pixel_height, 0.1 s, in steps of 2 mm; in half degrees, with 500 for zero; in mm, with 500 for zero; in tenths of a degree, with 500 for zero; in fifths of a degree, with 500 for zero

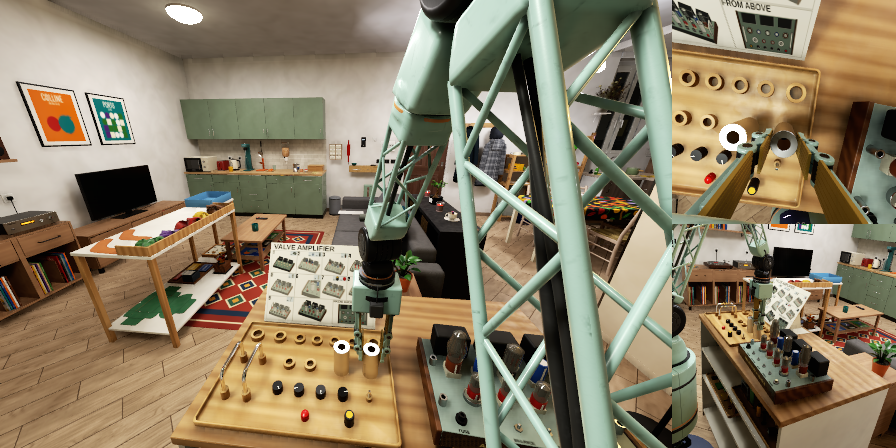R 101 576 518, 0 100 0, 99 0 -10, 45. Base. Head -17 20. Camera 1545, 0 34 94, 100 0 0

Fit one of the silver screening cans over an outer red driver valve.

R371348489500500500490 B500500500
